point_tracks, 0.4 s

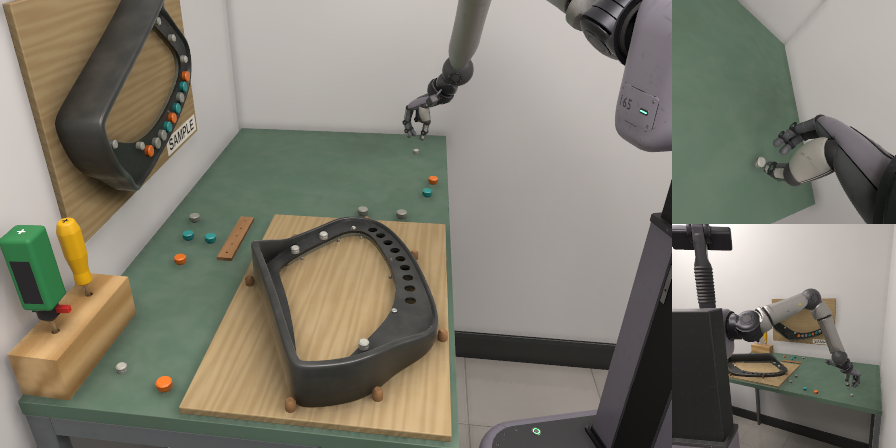R 202 -225 1471, 1 87 49, -68 -35 64, 20, tips 12 23 105, 20 56 106, 5 55 105, -8 34 55. Base. Camera 583, -1 -87 -49
0: (418.7, 85.7, 1.412)
1: (422.0, 135.1, 1.458)
2: (409.7, 131.0, 1.484)
3: (0.012, 0.023, 0.105)
4: (0.020, 0.056, 0.106)
5: (0.005, 0.055, 0.105)
6: (-0.008, 0.034, 0.055)
base: (0.000, 0.000, 0.000)

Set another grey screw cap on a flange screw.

0: (417.2, 86.2, 1.412)
1: (420.8, 135.5, 1.458)
2: (408.5, 131.4, 1.484)
3: (0.012, 0.023, 0.104)
5: (0.005, 0.056, 0.105)
base: (0.002, 0.000, 0.002)
